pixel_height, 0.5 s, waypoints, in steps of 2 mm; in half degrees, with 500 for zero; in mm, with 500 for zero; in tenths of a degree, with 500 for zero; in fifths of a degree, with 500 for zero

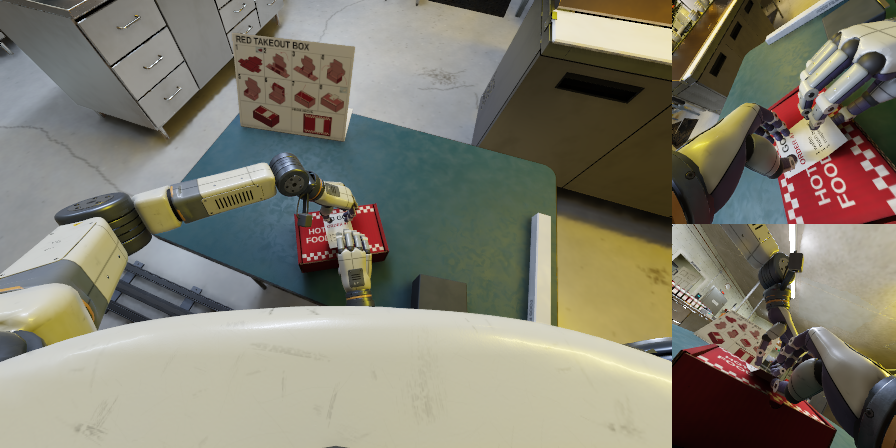R 16 607 271, -13 47 87, -7 -88 46, 26, tips 15 23 124, 22 65 125, 4 65 125, -13 62 121, -28 66 109. L 6 619 346, 0 100 0, -98 0 -18, 31, tips 15 -24 124, 21 -70 125, 4 -70 125, -13 -71 121, -27 -73 109. Base. Head 0 62. Camera 1472, 0 88 47, 100 0 0

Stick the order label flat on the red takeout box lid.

R343248434500500500499t500503500i500501500m500500500r500503501l500501500 L338227417500500500501t500499500i500501500m500500500r500500500l500500500 B500500500
